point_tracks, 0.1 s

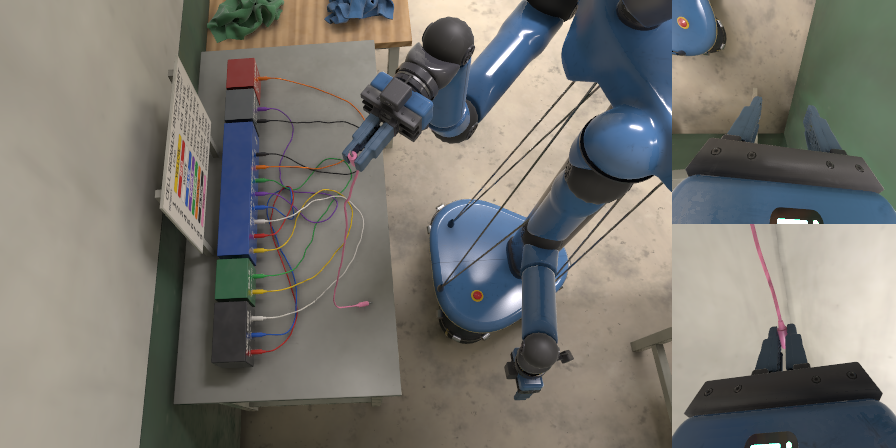R 29 -96 764, -62 77 -13, 77 57 -28, 11. L 453 395 1325, 7 55 83, 2 83 -56, 60. Base. Camera 2343, -6 -38 -92
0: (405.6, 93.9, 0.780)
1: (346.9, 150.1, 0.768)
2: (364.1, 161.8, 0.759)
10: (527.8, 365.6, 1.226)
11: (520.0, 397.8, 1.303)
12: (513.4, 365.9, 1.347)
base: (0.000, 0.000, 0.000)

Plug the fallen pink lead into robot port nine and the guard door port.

0: (405.4, 93.7, 0.780)
1: (349.7, 151.9, 0.767)
2: (360.7, 159.5, 0.761)
10: (527.8, 365.5, 1.226)
11: (520.1, 397.7, 1.303)
12: (513.4, 365.9, 1.347)
